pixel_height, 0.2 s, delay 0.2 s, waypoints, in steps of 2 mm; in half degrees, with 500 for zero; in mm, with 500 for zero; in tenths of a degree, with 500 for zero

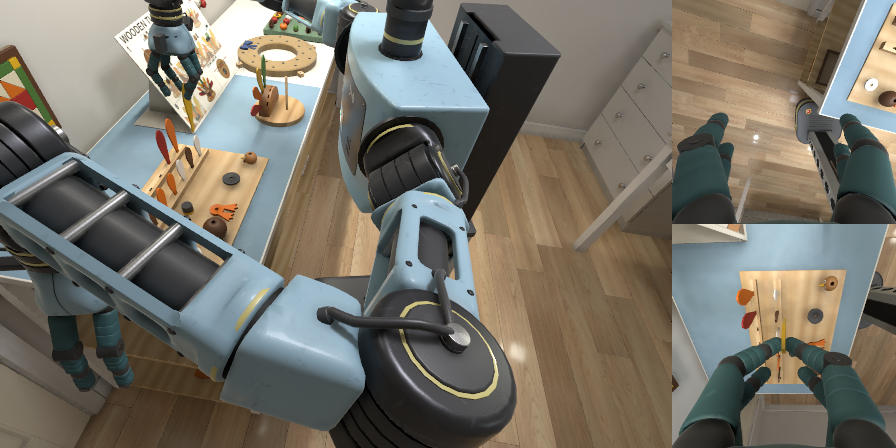R -310 437 752, -3 100 -9, 99 2 -15, 0, tips 18 -8 131, 19 7 131, -19 23 131, -19 -23 131. L -209 395 186, 0 100 0, -11 0 99, 112, tips 19 66 131, 19 -66 131, -19 -66 131, -19 66 131. Base. Camera 1468, 6 75 65, 100 -8 0

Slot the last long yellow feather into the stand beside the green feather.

R209055525498500498500t500509496i500486494m500500500r500500500 L120316536500500500500 B500500500
